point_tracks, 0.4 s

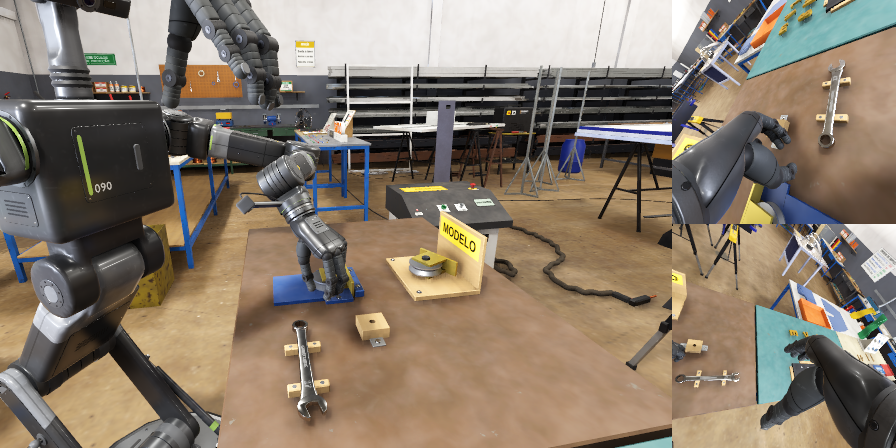R -115 -126 351, 1 95 32, 94 10 -33, 96, tips 15 -12 123, 21 106 124, 4 106 125, -13 107 122, -28 104 102. L -29 121 672, 3 95 31, -77 -18 61, 30, tips 15 -25 124, 23 -70 125, 6 -69 125, -10 -41 66, -22 -39 59. Base. Camera 394, -1 -95 -32
0: (201.1, -52.0, 0.312)
1: (170.5, 95.3, 0.369)
2: (269.4, 93.0, 0.332)
3: (0.015, -0.012, 0.123)
4: (0.021, 0.106, 0.124)
5: (0.004, 0.106, 0.125)
6: (-0.013, 0.107, 0.122)
7: (-0.028, 0.104, 0.102)
10: (316.6, 226.9, 0.635)
11: (309.8, 283.6, 0.687)
12: (329.5, 291.3, 0.657)
13: (0.015, -0.025, 0.124)
14: (0.023, -0.070, 0.125)
15: (0.006, -0.069, 0.125)
16: (-0.010, -0.041, 0.066)
17: (-0.022, -0.039, 0.059)
base: (0.000, 0.000, 0.000)

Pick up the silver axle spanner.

0: (200.8, -52.1, 0.312)
1: (170.3, 95.4, 0.369)
2: (269.3, 93.0, 0.331)
10: (310.8, 238.3, 0.587)
11: (302.4, 300.3, 0.634)
12: (327.0, 305.0, 0.616)
14: (0.024, -0.069, 0.125)
16: (-0.010, -0.041, 0.065)
17: (-0.021, -0.038, 0.059)
